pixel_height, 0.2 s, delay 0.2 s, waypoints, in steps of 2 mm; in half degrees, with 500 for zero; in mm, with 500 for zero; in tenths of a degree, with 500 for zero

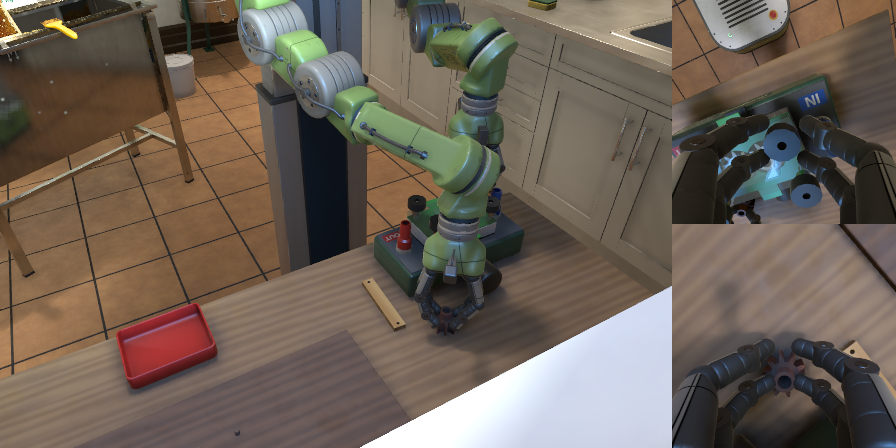R 158 645 580, -5 98 -21, -97 0 25, 14, tips 19 -15 146, 18 15 147, -18 16 147, -18 -15 147. L 231 552 827, 0 100 0, 100 0 6, 26, tips 18 21 146, 18 -21 147, -18 -21 146, -18 21 146. Base. Camera 1548, -2 61 79, 100 3 0

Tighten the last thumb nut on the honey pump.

R445314452501500501501t500500500i500500500m500489496r500510496 L467181498500399500499t500500500i500501499m500500500r500500500 B500499500
